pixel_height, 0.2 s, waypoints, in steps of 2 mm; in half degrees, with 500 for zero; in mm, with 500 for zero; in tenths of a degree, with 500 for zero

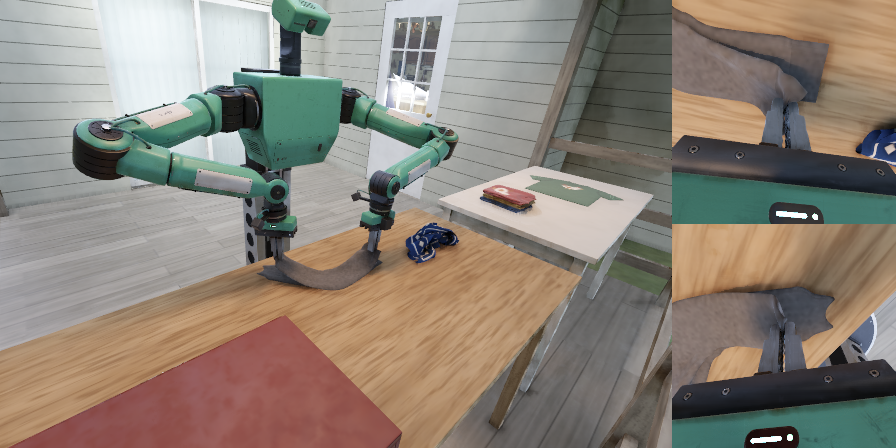R -132 517 828, 7 100 0, -99 7 14, 4. L 155 519 916, -5 100 -5, 74 7 67, 4. Base. Camera 1391, 3 44 90, 100 -7 0

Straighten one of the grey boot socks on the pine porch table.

R275255432499501500496 L368246431500501500501 B500499500
